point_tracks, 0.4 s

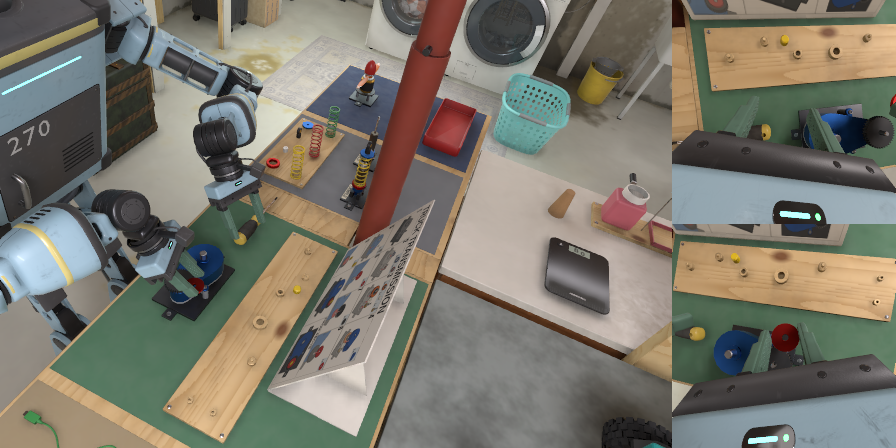R -281 114 899, 38 66 65, -4 72 -70, 37. L -200 4 1029, 23 87 42, -65 47 -60, 68. Base. Camera 884, 16 -68 -71
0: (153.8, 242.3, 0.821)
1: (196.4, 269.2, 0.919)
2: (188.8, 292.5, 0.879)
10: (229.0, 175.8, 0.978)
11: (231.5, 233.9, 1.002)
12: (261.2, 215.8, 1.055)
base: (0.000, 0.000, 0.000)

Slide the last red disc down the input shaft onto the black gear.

0: (136.7, 228.4, 0.836)
1: (179.5, 257.0, 0.933)
2: (173.4, 275.9, 0.899)
10: (229.1, 175.9, 0.978)
11: (231.5, 233.9, 1.003)
12: (261.2, 215.8, 1.055)
base: (0.000, 0.000, -0.001)
